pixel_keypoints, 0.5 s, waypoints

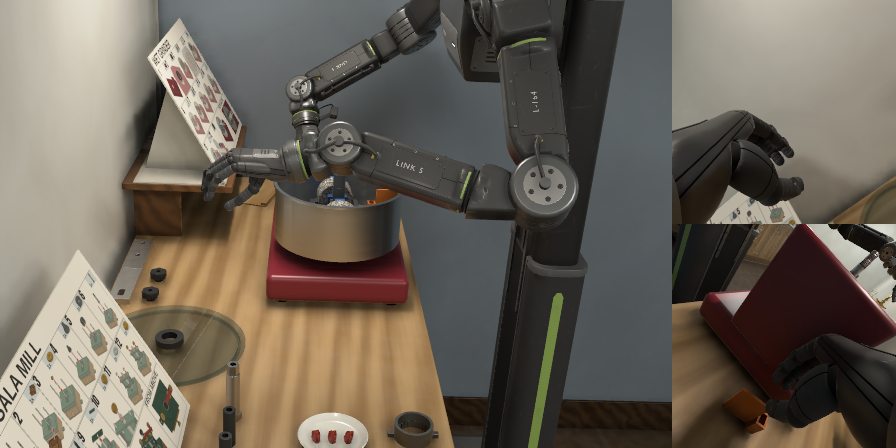R -47 -111 1963, -2 95 31, 25 30 -92, 18, tips 12 24 104, 20 54 106, 5 55 105, -8 34 56, -18 33 50. L -175 -41 1289, -61 73 30, 79 55 26, 22, tips 12 -22 104, 18 -57 106, 3 -57 106, -11 -58 102, -23 -59 92. Base. Camera 795, 5 -91 -40

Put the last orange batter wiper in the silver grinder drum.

R480364504477436502480442506t500502500i500498500m500497500r500500499l500500500 L431369500396470500373447500i500500500m500500500l499500500 B500500500
